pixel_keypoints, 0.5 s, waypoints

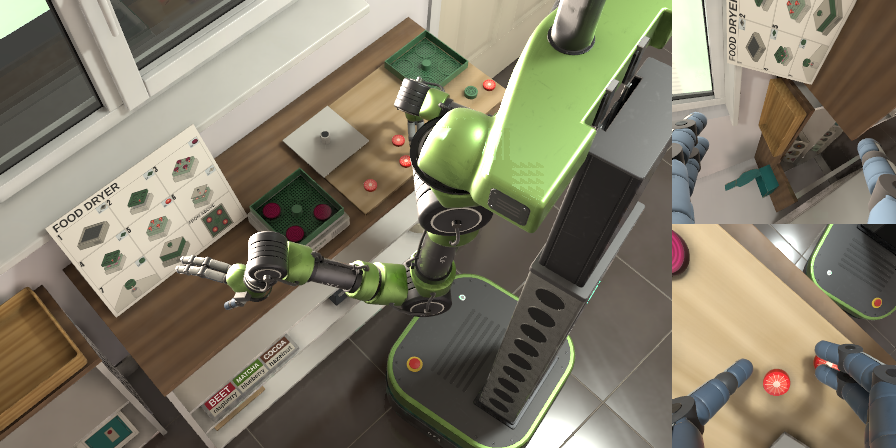R 215 -247 2056, 14 51 85, -4 86 -51, 54, tips 0 -36 146, 12 35 147, -12 35 147. L -264 127 1596, -79 11 60, 53 61 59, 126, tips 0 75 145, 12 -74 147, -12 -74 147. Camera 1763, -5 -49 -87

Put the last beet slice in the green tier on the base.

R625276536620301535622337535t500500500i500500500m500500500 L414585500
